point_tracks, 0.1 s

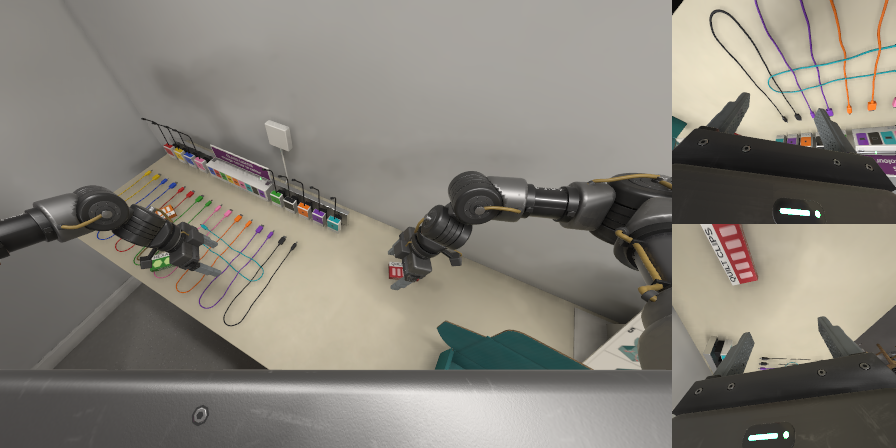R 156 118 675, -32 54 78, -4 82 -58, 90. L -348 96 723, 39 45 80, -37 -72 58, 91. Base. Head 0 55. Camera 786, 0 -57 -82
0: (419.5, 246.5, 0.581)
1: (391.7, 249.3, 0.706)
2: (395.4, 287.3, 0.643)
10: (175.0, 240.3, 0.626)
11: (211.3, 241.9, 0.755)
12: (214.6, 273.1, 0.690)
base: (0.000, 0.000, 0.000)
head: (0.001, 0.961)

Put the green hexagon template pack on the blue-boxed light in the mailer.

0: (425.3, 242.3, 0.615)
1: (399.1, 245.7, 0.742)
2: (402.5, 281.3, 0.678)
10: (159.4, 236.4, 0.640)
11: (196.5, 239.0, 0.769)
12: (198.1, 269.8, 0.706)
